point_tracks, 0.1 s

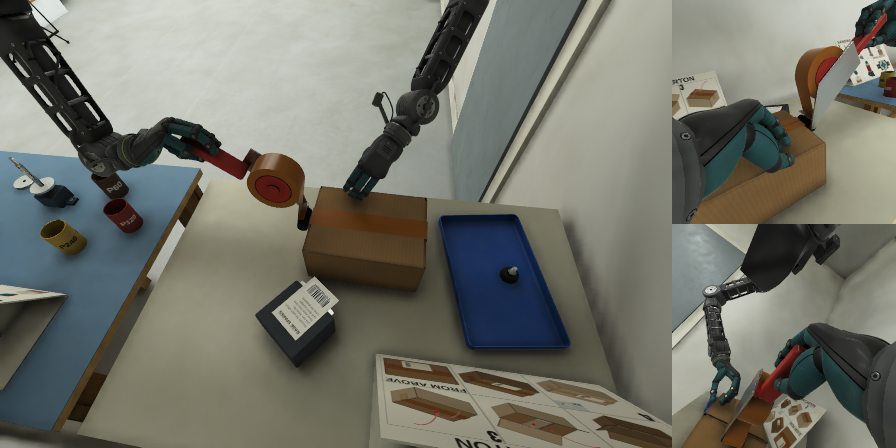R -245 -142 614, 91 32 26, 39 -47 -79, 15, tips 14 32 124, 26 62 125, 7 62 127, -10 43 56. L 35 -89 732, -48 57 67, 34 -58 74, 13, tips 15 -33 124, 21 -60 125, 4 -61 125, -13 -61 121. Base. Camera 1482, -4 -58 -81
0: (144.6, 126.2, 0.583)
1: (209.4, 156.4, 0.628)
2: (210.7, 144.6, 0.600)
3: (0.014, 0.032, 0.124)
4: (0.026, 0.062, 0.125)
5: (0.007, 0.062, 0.127)
6: (-0.010, 0.043, 0.056)
10: (379.4, 147.2, 0.652)
11: (352.3, 181.4, 0.745)
12: (348.0, 188.3, 0.720)
13: (0.015, -0.033, 0.124)
14: (0.021, -0.060, 0.125)
15: (0.004, -0.061, 0.125)
16: (-0.013, -0.061, 0.121)
base: (0.000, 0.000, 0.000)

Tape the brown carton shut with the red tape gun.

0: (146.6, 125.9, 0.581)
1: (211.8, 153.7, 0.620)
2: (212.5, 146.7, 0.604)
3: (0.018, 0.067, 0.108)
4: (0.020, 0.041, 0.117)
5: (0.005, 0.036, 0.110)
6: (-0.010, 0.042, 0.056)
10: (379.7, 149.4, 0.656)
11: (352.6, 182.8, 0.749)
12: (348.3, 189.9, 0.725)
13: (0.015, -0.033, 0.125)
16: (-0.014, -0.064, 0.123)
